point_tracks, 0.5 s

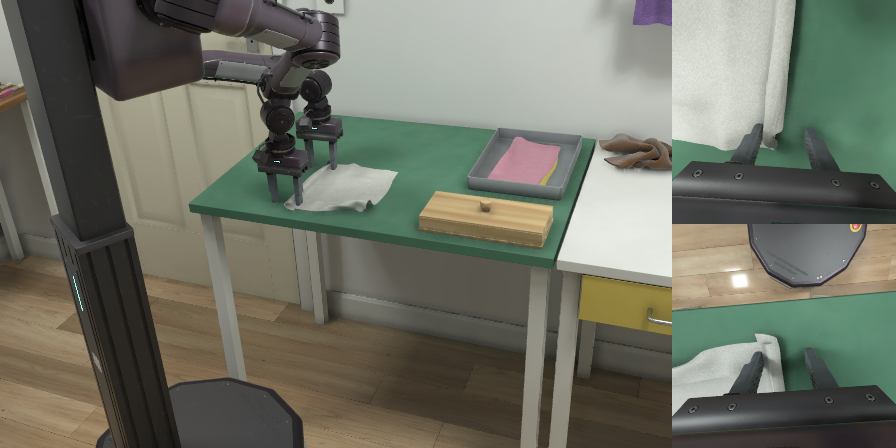R -117 -62 1864, 8 87 49, -92 -13 38, 52. L -35 -157 2024, 8 87 49, -91 -13 38, 53. Base. Camera 862, -7 -87 -49
0: (280.5, 150.9, 1.806)
1: (299.6, 198.9, 1.850)
2: (272.5, 195.3, 1.878)
10: (317.3, 118.7, 1.966)
11: (308.9, 160.7, 2.038)
12: (334.4, 163.6, 2.010)
base: (0.000, 0.000, 0.000)

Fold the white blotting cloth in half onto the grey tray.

0: (278.3, 152.2, 1.809)
1: (299.6, 200.5, 1.852)
2: (267.4, 195.9, 1.884)
10: (315.0, 119.5, 1.969)
11: (303.9, 160.9, 2.045)
12: (334.0, 164.7, 2.012)
